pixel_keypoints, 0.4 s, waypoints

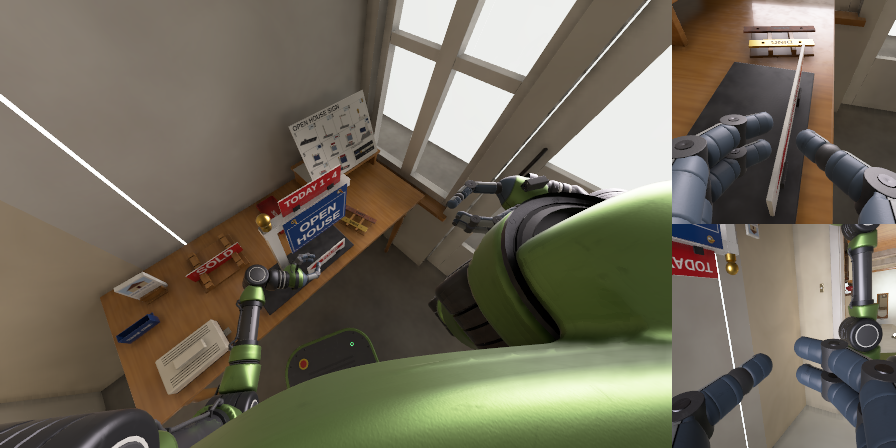R 232 -25 421, -97 22 6, 16 84 -53, 16, tips 0 -17 145, 12 16 146, -12 16 146. L -84 148 870, 53 -31 79, 77 57 -29, 17, tips 0 18 145, 12 -17 147, -12 -17 147. Base. Camera 1619, 0 -53 -85

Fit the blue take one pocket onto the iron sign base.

R686458500618470496625489503t500500500i500499500m500500500 L453593410480574423466564439t500512500i500488500m500488500 B500500500
